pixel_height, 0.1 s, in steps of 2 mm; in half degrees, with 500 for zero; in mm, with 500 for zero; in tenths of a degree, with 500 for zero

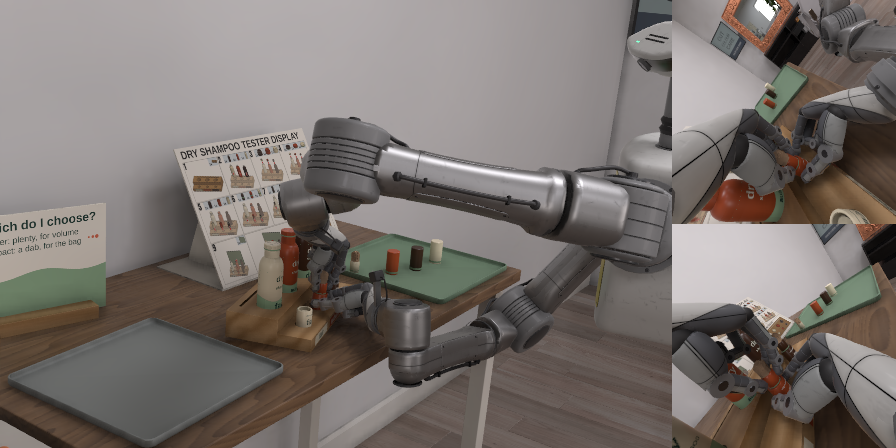R 19 615 1575, -89 26 37, 38 0 93, 10, tips 16 32 134, 17 68 135, 7 49 68, -11 46 60. L 13 582 1574, -18 95 23, -58 9 -81, 10, tips 17 -39 133, 27 -67 136, 7 -62 134, -11 -47 60. Base. Camera 1497, 2 28 96, 100 -7 0

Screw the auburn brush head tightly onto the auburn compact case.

R321299441500499500490t506541480i508464481m500500500r500500500 L318283457499538501491t500477490i496519493m500509495r500500500 B500500500
